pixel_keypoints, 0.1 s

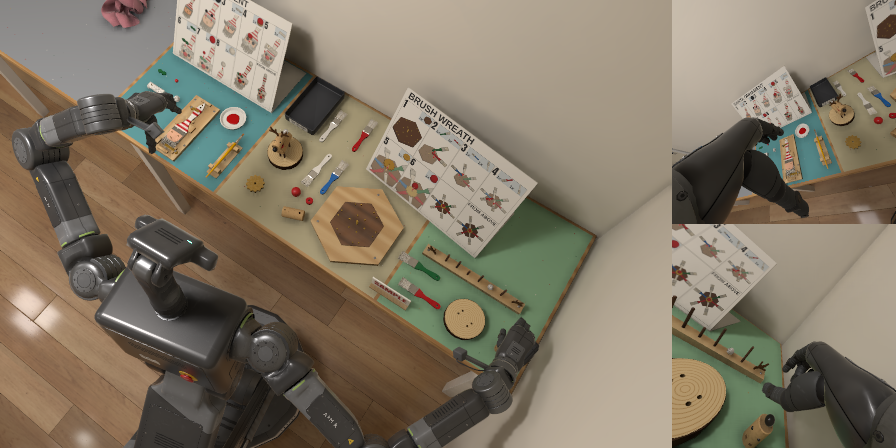R 450 276 1321, 30 -1 95, 55 -82 -18, 13, tips 34 34 124, 15 81 126, 6 44 86, -10 39 71, -21 38 61. L -405 -225 1223, 0 37 93, -37 86 -35, 96, tips 15 12 123, 21 -106 124, 4 -106 125, -13 -107 122, -28 -104 102. Base. Camera 1419, 0 -38 -93

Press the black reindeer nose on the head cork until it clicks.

R676676500668673501680647499t534555462i510559474m497597528r492579545l487542544 L311311500 B500500500
